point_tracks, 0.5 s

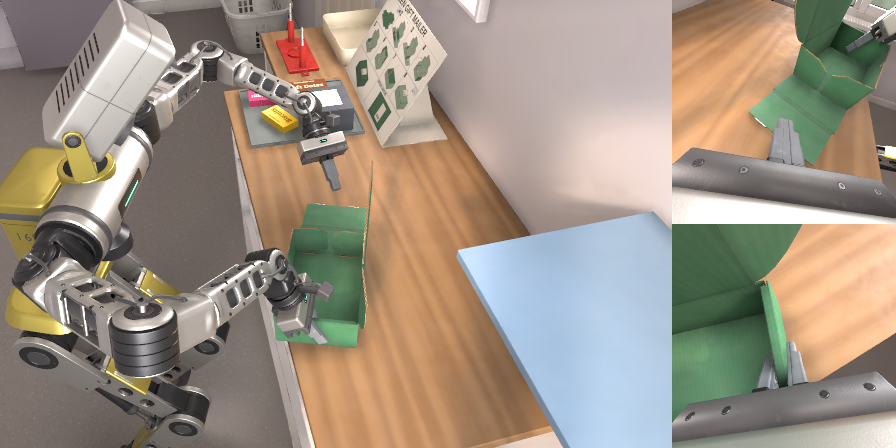R -29 215 1188, 45 67 59, -10 70 -71, 9. L -1 -93 1458, 32 94 -12, -91 28 -31, 0. Base. Camera 1817, 2 -71 -70
0: (289.9, 296.3, 1.118)
1: (321.2, 327.0, 1.199)
2: (319.4, 339.3, 1.178)
10: (318.3, 138.1, 1.473)
11: (330.6, 185.3, 1.455)
12: (338.2, 183.2, 1.461)
base: (0.000, 0.000, 0.000)

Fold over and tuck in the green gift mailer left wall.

0: (289.9, 296.2, 1.118)
1: (320.9, 328.8, 1.196)
2: (319.7, 337.3, 1.181)
10: (317.5, 136.8, 1.501)
11: (329.8, 182.8, 1.481)
12: (337.3, 180.7, 1.487)
